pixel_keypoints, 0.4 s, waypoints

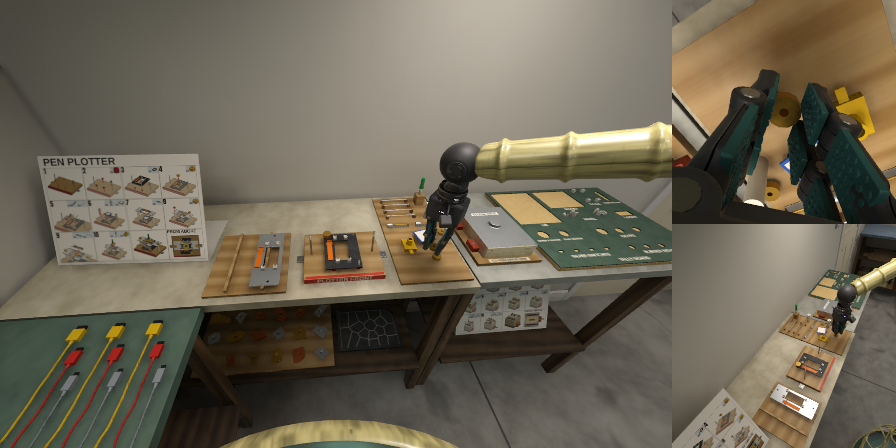R 268 51 688, 1 78 63, -76 -40 51, 20. Base. Head -3 39. Camera 551, 0 -78 -63

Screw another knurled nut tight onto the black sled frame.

R578473478573529494565529466 B500500500
